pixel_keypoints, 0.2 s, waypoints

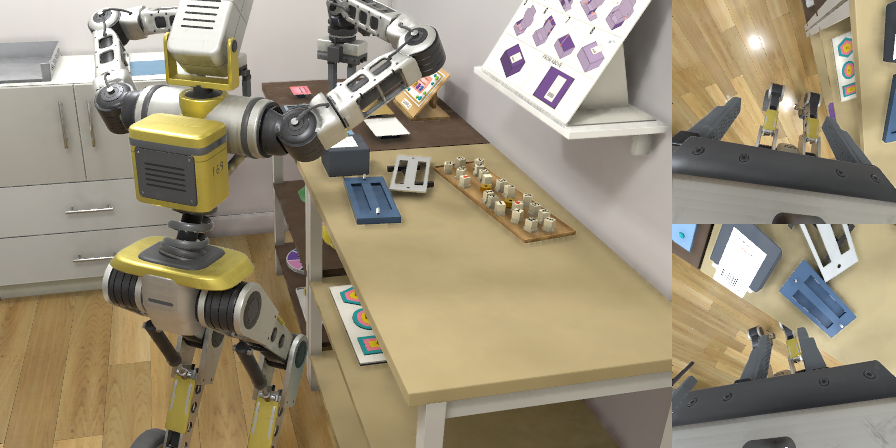R 14 -323 1868, -1 90 44, 87 23 -44, 36. L -279 -309 1942, -1 90 44, 93 17 -32, 110. Base. Camera 792, 1 -90 -44

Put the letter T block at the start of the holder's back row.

R523232495516303498531309495 L386244500 B500500500
